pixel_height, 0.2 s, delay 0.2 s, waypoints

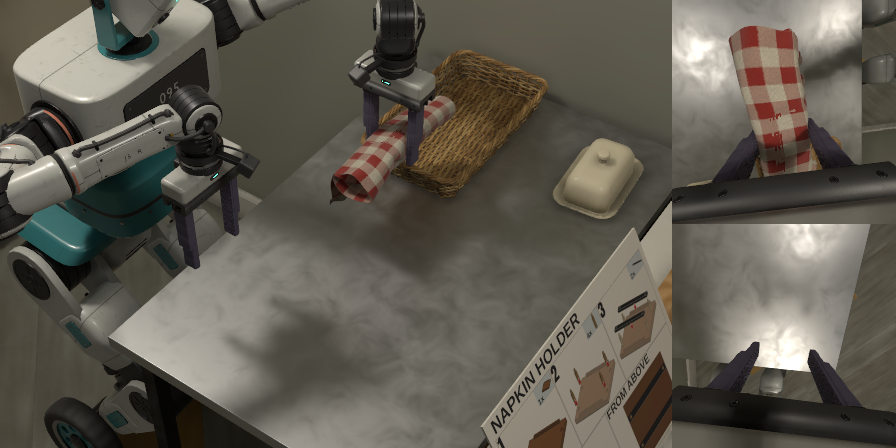R -211 1213 1227, 0 100 0, -61 0 -79, 80. L 78 1206 1445, 0 100 0, -81 0 59, 70. Base. Camera 1355, -1 69 72, 100 1 0

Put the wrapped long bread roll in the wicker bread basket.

R211242142500500500500 L427121149500499499498 B500500500
